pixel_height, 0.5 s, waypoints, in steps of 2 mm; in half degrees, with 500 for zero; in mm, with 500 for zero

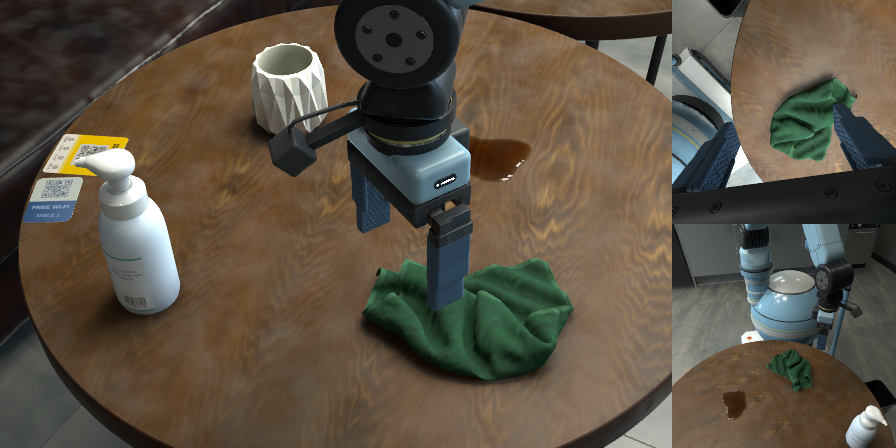R 27 550 554, 0 100 0, -51 0 86, 94. Camera 1360, -4 68 73, 100 6 0

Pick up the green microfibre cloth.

R478264357500572500500
